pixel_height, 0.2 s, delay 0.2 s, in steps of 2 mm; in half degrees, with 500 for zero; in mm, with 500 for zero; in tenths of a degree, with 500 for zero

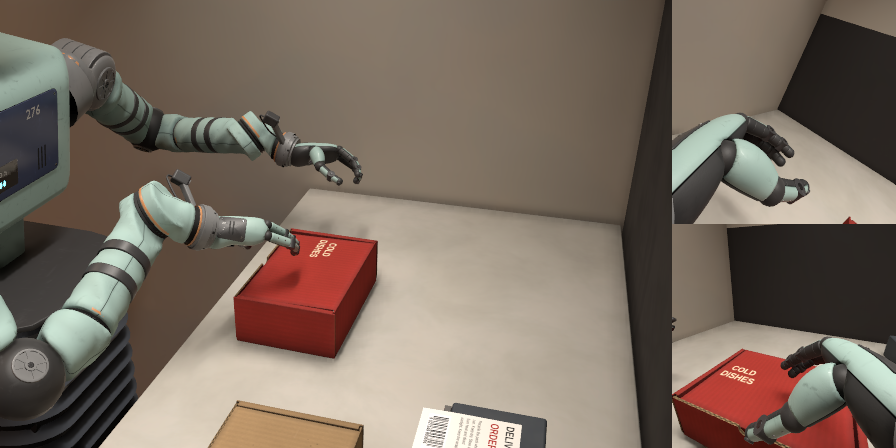R -103 547 1044, 32 69 64, 94 -17 -29, 68, tips 14 0 106, 17 80 106, 3 80 106. L 20 525 1261, 54 34 -77, -82 0 -57, 27, tips 13 -19 105, 18 -59 105, 3 -59 105. Base. Camera 1467, 0 44 90, 100 0 0

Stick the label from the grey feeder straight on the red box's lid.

R270238466500500500507t498495499i501502499m501503499 L346176471500500500501t500500500i500500500m500500500 B500500500
